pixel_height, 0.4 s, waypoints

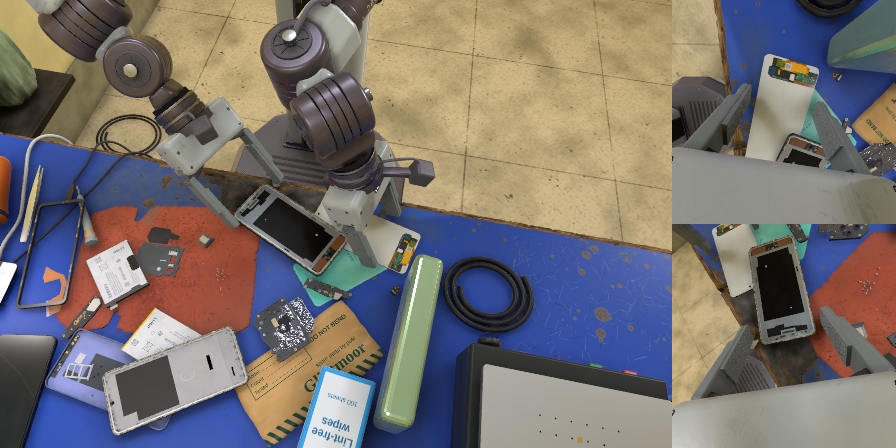R -107 579 359, 58 70 -42, -59 0 -81, 90. L 80 586 303, 33 93 -15, -42 0 -91, 81. Camera 604, 2 88 48, 100 -3 0

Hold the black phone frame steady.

R254198020 L380236011
